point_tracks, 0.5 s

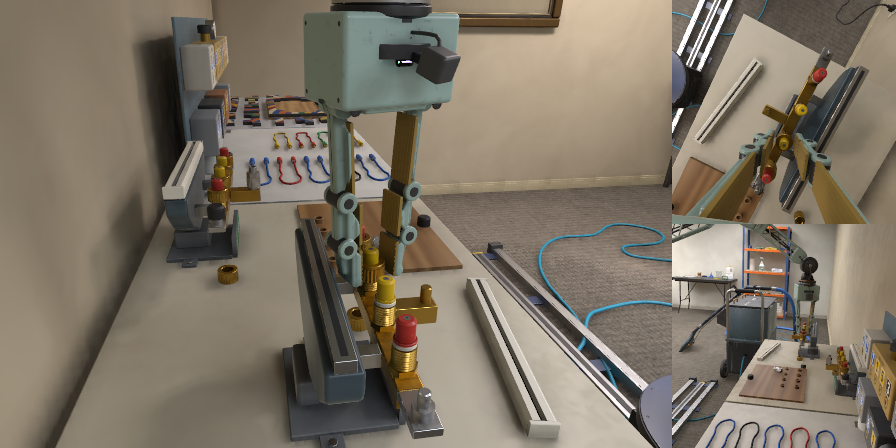R 38 34 517, -1 92 39, -88 18 -44, 39. Base. Camera 379, 1 -92 -39
0: (374.3, 145.0, 0.470)
1: (392.5, 248.5, 0.530)
2: (346.3, 259.9, 0.504)
base: (0.000, 0.000, 0.000)

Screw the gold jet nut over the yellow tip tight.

0: (374.4, 145.3, 0.470)
1: (380.1, 243.8, 0.542)
2: (358.9, 265.8, 0.493)
